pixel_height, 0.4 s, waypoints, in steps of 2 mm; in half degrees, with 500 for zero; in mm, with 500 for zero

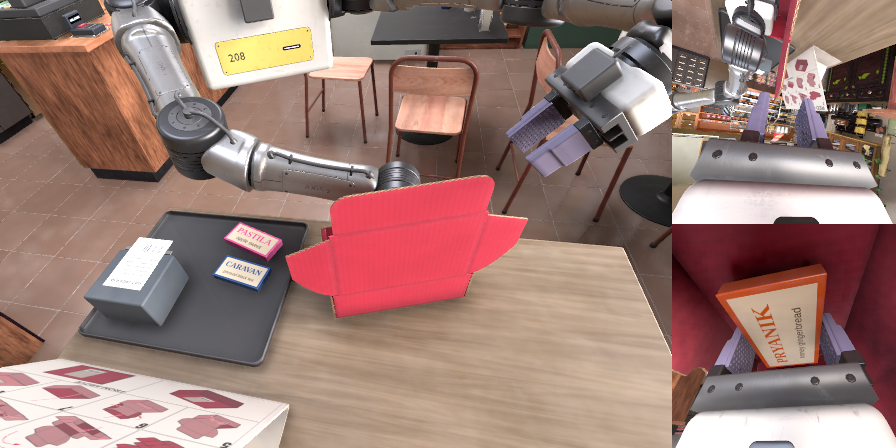R 44 532 400, -11 99 -2, 14 0 -99, 78. L 201 240 328, -70 71 -7, 15 5 -99, 35. Camera 1434, -6 72 69, 100 8 0

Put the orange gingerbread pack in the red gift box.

R382266444500500500499 L533147597
